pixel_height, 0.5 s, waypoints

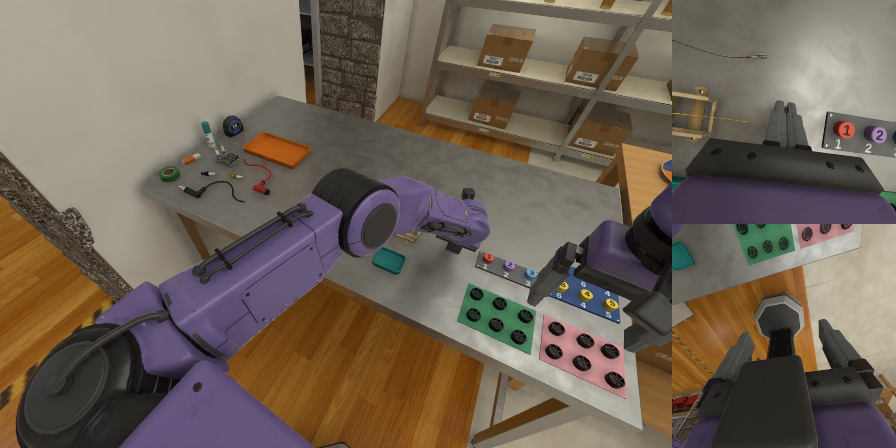R 300 346 167, 0 100 0, 84 0 -55, 94. L 316 629 509, 26 85 46, 87 0 -49, 4. Camera 652, 0 74 67, 100 0 0

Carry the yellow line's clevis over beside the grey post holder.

L453241018500500500515
